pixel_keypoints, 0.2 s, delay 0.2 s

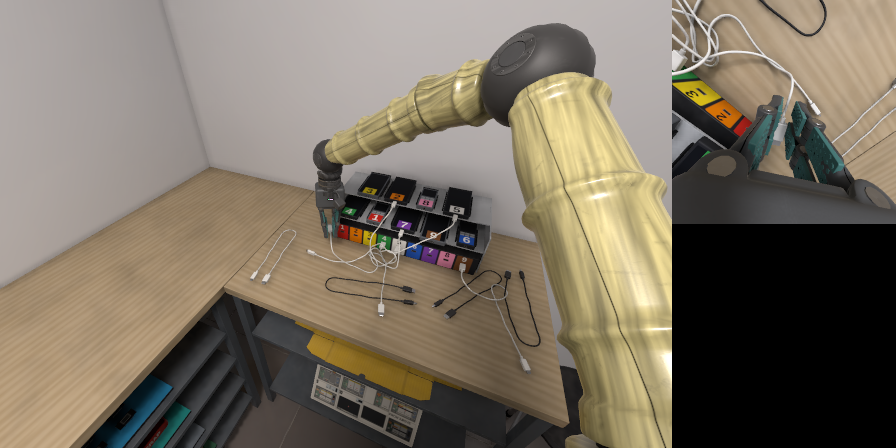R -18 14 890, 0 84 55, -100 5 -8, 15. Base. Head 1 38. Camera 648, 0 -79 -61

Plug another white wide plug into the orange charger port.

R514475508514525503509523513 B500500500
